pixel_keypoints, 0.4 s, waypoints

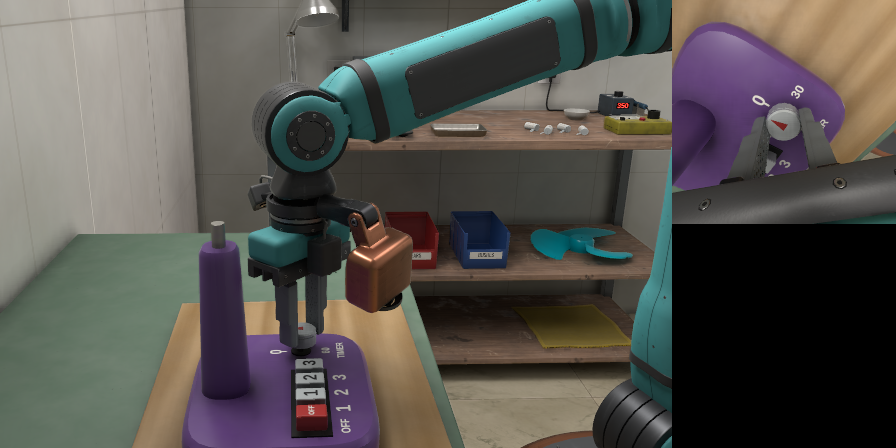R -38 115 762, 0 95 32, 66 -24 71, 30. Camera 425, 0 -95 -32

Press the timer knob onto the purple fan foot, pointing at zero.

R463516506458672520471663491
